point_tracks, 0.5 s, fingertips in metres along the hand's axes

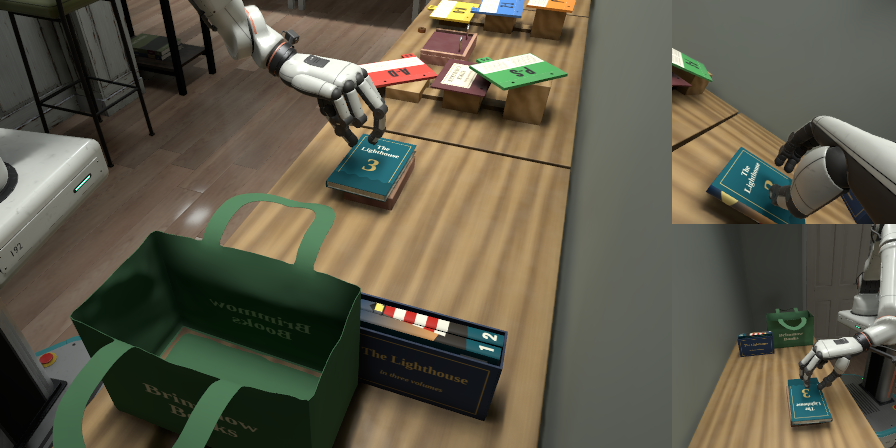R 51 -176 1027, 41 79 45, 81 -9 -58, 30, tips 21 41 177, 34 92 178, 9 92 178, -14 57 93, -30 55 84. Base. Camera 631, 0 -76 -65
0: (336.4, 77.0, 0.973)
1: (350.6, 135.7, 1.041)
2: (372.3, 130.9, 1.012)
3 thumb: (0.021, 0.041, 0.177)
4 index: (0.034, 0.092, 0.178)
5 middle: (0.009, 0.092, 0.178)
6 ring: (-0.014, 0.057, 0.093)
7 little: (-0.030, 0.055, 0.084)
base: (0.000, 0.000, 0.000)

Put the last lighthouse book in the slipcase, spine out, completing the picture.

0: (286.8, 83.8, 1.031)
1: (314.5, 138.0, 1.082)
2: (331.5, 128.1, 1.049)
7 little: (-0.030, 0.056, 0.084)
